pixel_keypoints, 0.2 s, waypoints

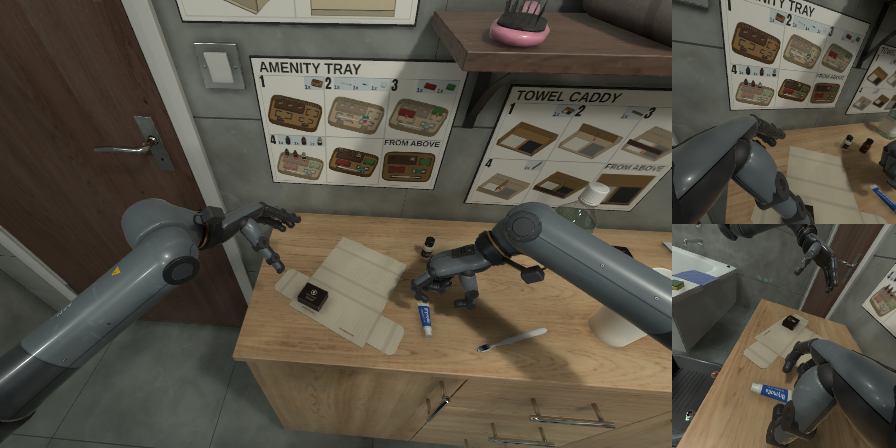R 208 158 587, -5 88 47, -94 -20 27, 28, tips 17 16 108, 27 77 109, 6 44 75, -13 40 67. L -98 34 570, 70 55 45, -10 70 -71, 96, tips 17 13 122, 29 -106 123, 6 -107 125, -18 -107 121. Base. Camera 1387, 0 -71 -71

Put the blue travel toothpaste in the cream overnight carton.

R616545503612623504590615501t500500500i500500500m500500500r500500500 Lt500500500i500500500m500500500 B500500500
